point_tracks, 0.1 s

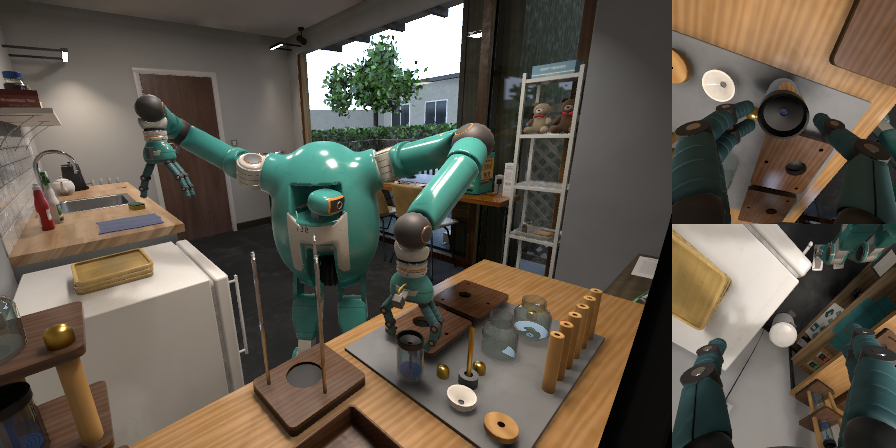R -499 -92 956, 4 96 28, 99 0 -15, 126, tips 0 -75 146, 12 74 147, -12 74 147. L 160 238 698, 5 96 28, -82 -12 56, 65, tips 0 42 145, 12 -41 146, -12 -41 147. Base. Camera 1315, -5 -96 -28
0: (157.5, 150.1, 0.922)
1: (143.0, 192.1, 0.967)
2: (188.4, 191.5, 0.946)
3: (0.000, -0.075, 0.146)
4: (0.012, 0.074, 0.147)
5: (-0.012, 0.074, 0.147)
10: (410.4, 283.0, 0.664)
11: (391.1, 327.6, 0.722)
12: (428.8, 340.1, 0.674)
13: (0.000, 0.042, 0.145)
14: (0.012, -0.041, 0.146)
15: (-0.012, -0.041, 0.147)
base: (0.000, 0.000, 0.000)

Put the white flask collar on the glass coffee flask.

0: (157.5, 150.1, 0.923)
1: (143.0, 192.0, 0.967)
2: (188.4, 191.4, 0.946)
10: (410.5, 275.4, 0.659)
11: (391.0, 320.9, 0.717)
12: (429.1, 333.1, 0.669)
